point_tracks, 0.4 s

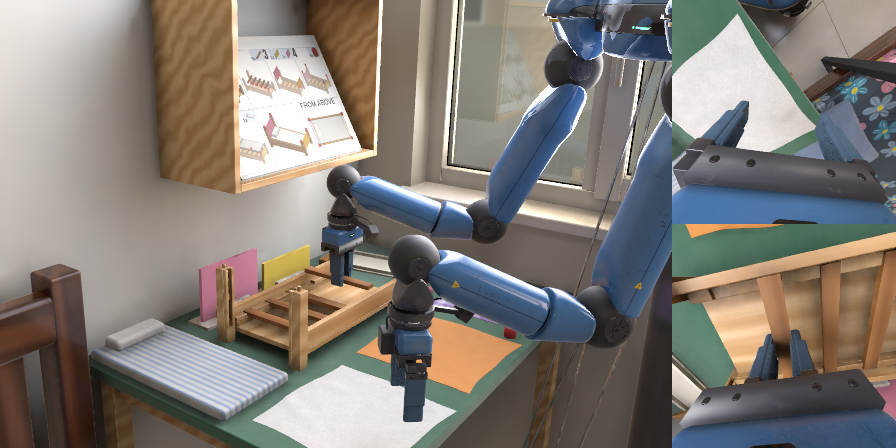R 12 123 1569, -2 96 29, -58 22 -78, 21. L 109 266 1078, -2 96 29, 10 29 -95, 94. Base. Camera 1399, 2 -96 -29
0: (341.7, 226.7, 1.534)
1: (345.5, 274.7, 1.585)
2: (334.9, 279.9, 1.553)
10: (409.1, 323.6, 1.043)
11: (412.7, 414.3, 1.024)
12: (398.1, 375.5, 1.133)
base: (0.000, 0.000, 0.000)

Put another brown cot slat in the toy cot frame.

0: (341.4, 230.1, 1.537)
1: (344.9, 278.1, 1.587)
2: (335.0, 283.0, 1.557)
10: (409.2, 323.5, 1.043)
11: (412.8, 414.2, 1.024)
12: (398.1, 375.5, 1.133)
